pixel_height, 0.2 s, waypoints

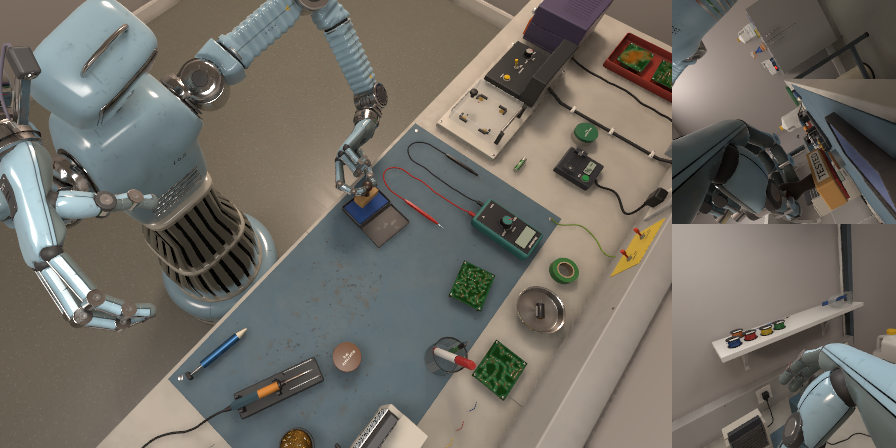R -218 441 164, 74 66 12, 11 5 -99, 108, tips 16 23 126, 25 155 127, 7 155 127, -11 156 122, -28 156 103. L 75 869 498, 60 13 -79, 79 5 61, 17, tips 16 -72 127, 26 -103 127, 7 -107 128, -9 -65 58, -21 -63 51. Camera 968, 0 91 42, 100 0 0

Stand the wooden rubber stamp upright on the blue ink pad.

R142253527 L365185100500500499485t502488495i498506499m500509498r500500500l501500500
